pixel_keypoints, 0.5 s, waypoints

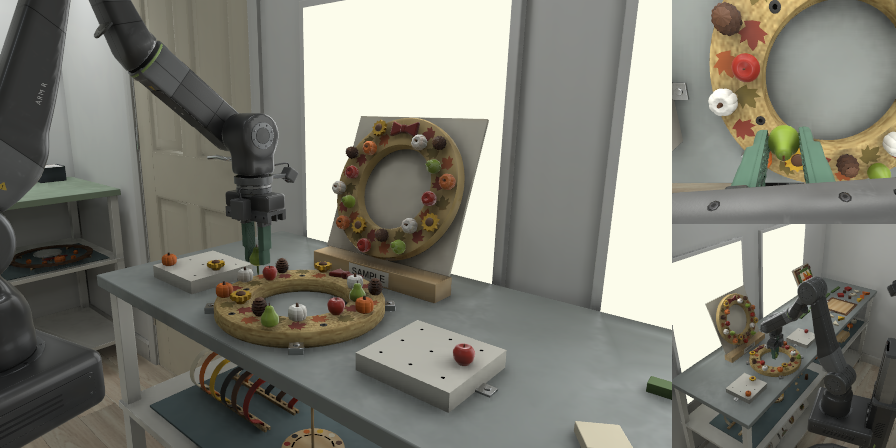R -146 60 964, 1 97 23, 79 13 -60, 27. Base. Camera 384, 0 -97 -23

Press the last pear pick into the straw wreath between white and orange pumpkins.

R406464520403553516416559523
